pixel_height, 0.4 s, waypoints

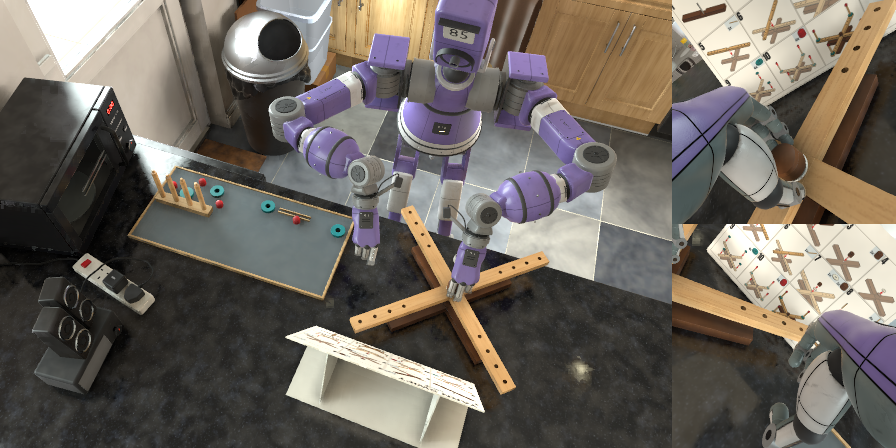R 94 1212 746, 0 100 0, -1 0 -100, 28, tips 16 18 107, 16 76 107, 6 44 74, -10 40 66. L 314 1252 671, 0 100 2, 25 -2 97, 39, tips 15 -20 125, 24 -74 125, 6 -74 125, -10 -40 66. Base. Camera 1345, 1 82 57, 100 -1 0

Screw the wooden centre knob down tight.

R368250133500500500499t500500500i500500500m500500500r500500499 L454284094499403500501t500500500i500500500m500500500r500500499 B500500500
